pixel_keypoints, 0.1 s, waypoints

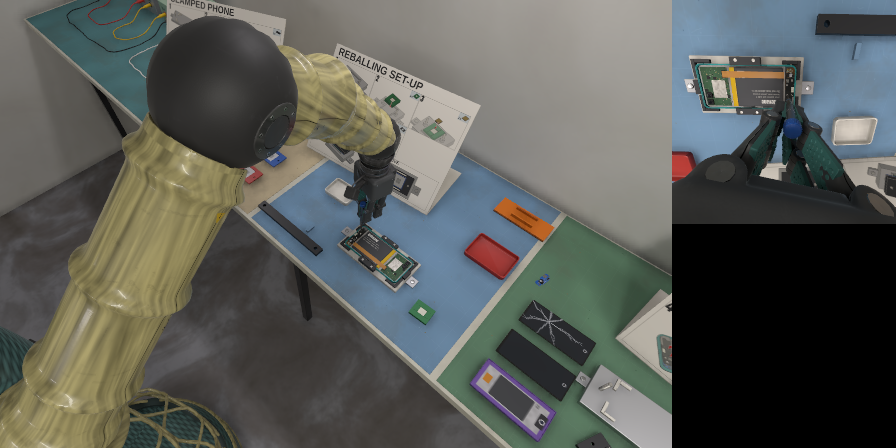R 81 -30 956, 0 59 81, -50 -70 51, 8. Base. Camera 856, -1 -58 -81

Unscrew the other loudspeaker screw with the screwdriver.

R535426502535482506528474500 B500500500
